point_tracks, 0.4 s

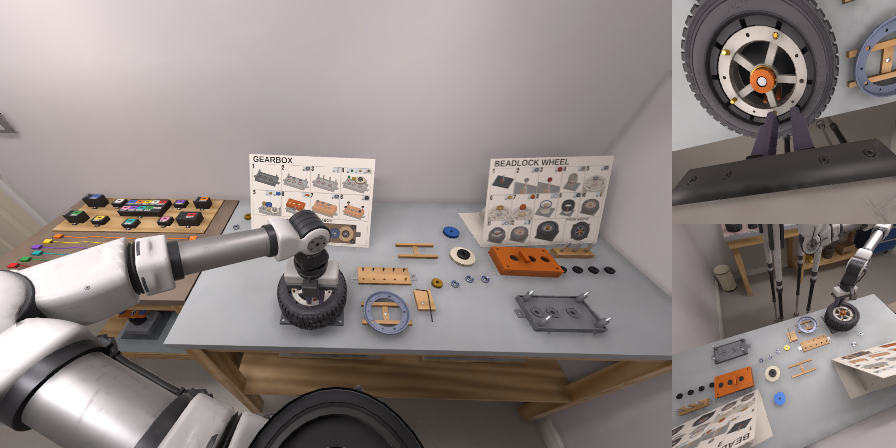R -51 181 584, 0 74 67, 100 4 -4, 19. Base. Head 0 42. Camera 626, 0 -74 -67
0: (310.9, 266.7, 0.504)
1: (306.4, 296.8, 0.585)
2: (322.0, 297.7, 0.583)
base: (0.000, 0.000, 0.000)
head: (0.001, 0.731)

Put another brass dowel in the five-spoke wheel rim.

0: (311.7, 273.0, 0.519)
1: (307.2, 301.6, 0.600)
2: (322.5, 302.4, 0.598)
